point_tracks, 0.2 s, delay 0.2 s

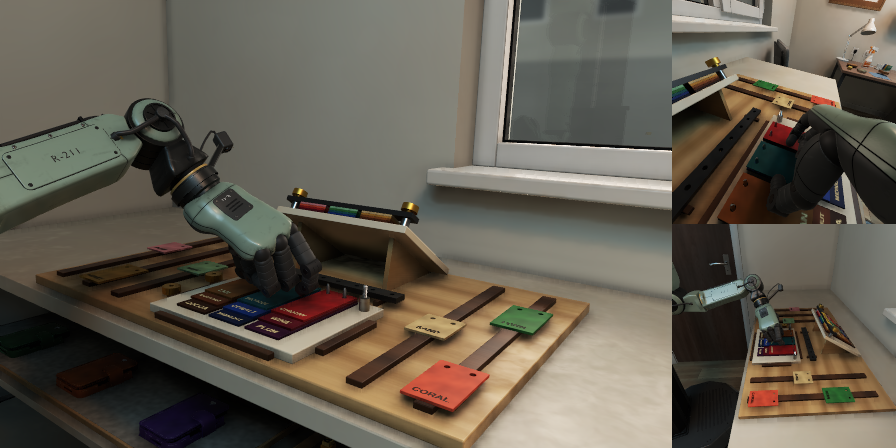R -73 86 748, 22 83 51, 80 15 -58, 34, tips 20 20 134, 21 93 135, 8 53 84, -13 50 75. Camera 277, 3 -98 -20
0: (254.5, 212.1, 0.687)
1: (266.5, 282.2, 0.764)
2: (295.9, 290.6, 0.733)
3: (0.020, 0.020, 0.134)
4: (0.021, 0.093, 0.135)
5: (0.008, 0.053, 0.084)
6: (-0.013, 0.050, 0.075)

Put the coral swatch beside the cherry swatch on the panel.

0: (270.1, 198.3, 0.656)
1: (280.5, 272.7, 0.733)
2: (312.7, 281.3, 0.701)
3: (0.021, 0.019, 0.135)
4: (0.020, 0.094, 0.136)
5: (0.008, 0.052, 0.089)
6: (-0.013, 0.049, 0.079)
